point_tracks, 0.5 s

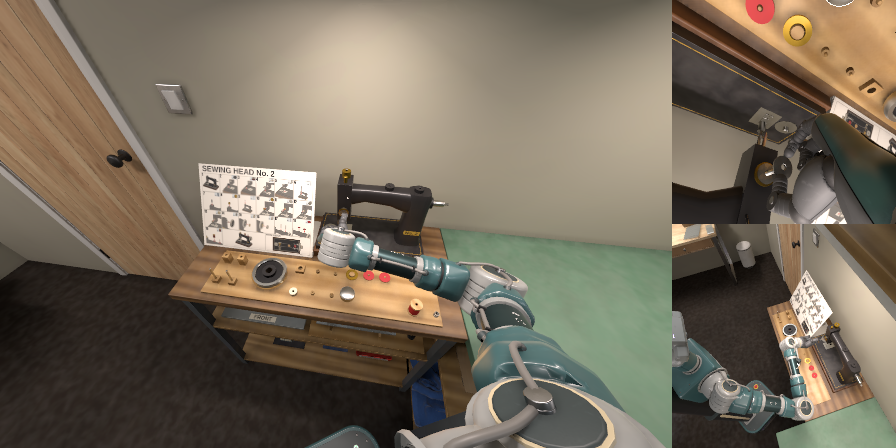R 17 -8 700, 15 -68 71, -25 67 70, 12, tips 17 27 107, 18 65 108, 7 45 64, -10 42 58, -21 41 53. Base. Head -21 44. Camera 653, 0 -72 -69
0: (334.9, 250.0, 0.614)
1: (342.0, 216.8, 0.688)
2: (339.2, 223.9, 0.711)
3: (0.017, 0.027, 0.107)
4: (0.018, 0.065, 0.108)
5: (0.007, 0.045, 0.064)
6: (-0.010, 0.042, 0.058)
7: (-0.021, 0.041, 0.053)
base: (0.000, 0.000, 0.000)
head: (-0.360, 0.762)

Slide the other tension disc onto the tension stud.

0: (336.2, 243.8, 0.632)
1: (342.5, 213.1, 0.709)
2: (340.7, 217.4, 0.723)
3: (0.017, 0.030, 0.105)
4: (0.018, 0.061, 0.106)
7: (-0.021, 0.040, 0.053)
